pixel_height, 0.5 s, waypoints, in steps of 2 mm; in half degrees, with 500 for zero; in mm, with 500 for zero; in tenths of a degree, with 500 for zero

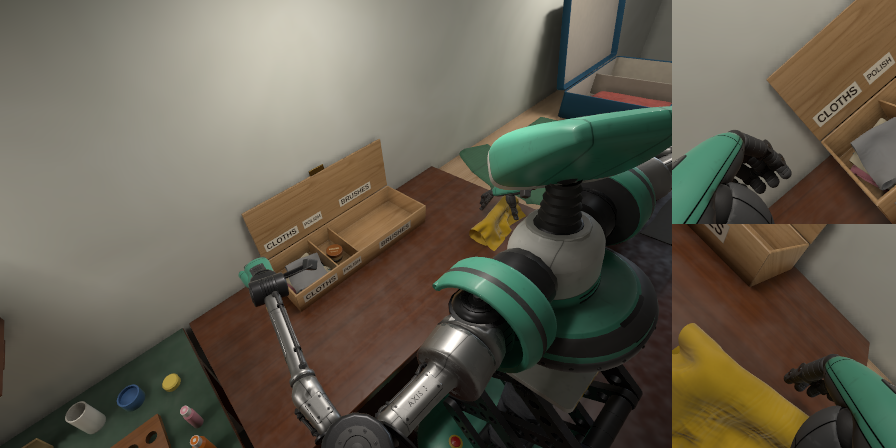R 456 844 944, 0 100 0, -75 0 66, 96, tips 15 -12 123, 21 105 124, 4 106 125, -13 107 122, -28 104 102. L -276 664 564, -15 95 26, 48 30 -83, 49, tips 15 -14 124, 21 -79 125, 4 -79 125, -13 -79 121, -28 -82 109. Base. Camera 1692, -10 65 75, 99 15 0

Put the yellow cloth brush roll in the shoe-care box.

R497217410501500501499t500501500i500499500m500500500r500499500l500499500 L268283514500500500499t500499500i500500500m500500500r500501500l500500500 B500500500
